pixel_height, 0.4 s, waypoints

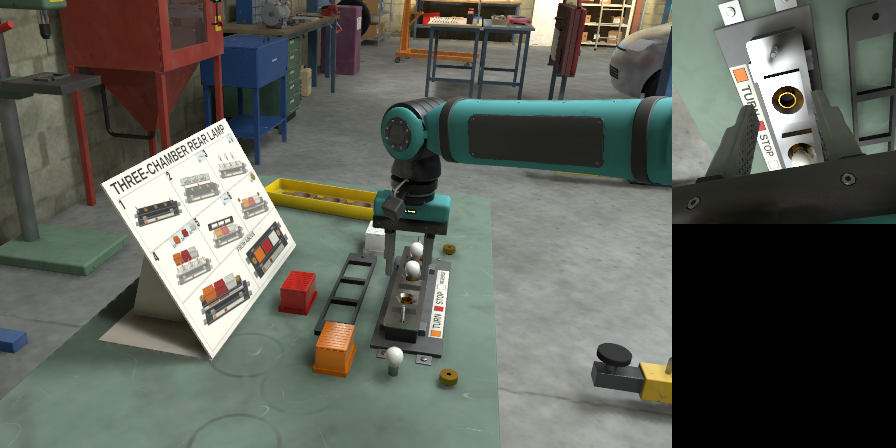R 124 431 846, 0 100 0, -98 0 22, 44. Camera 546, 1 39 92, 100 -3 0

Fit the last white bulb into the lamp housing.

R395331074499500500500
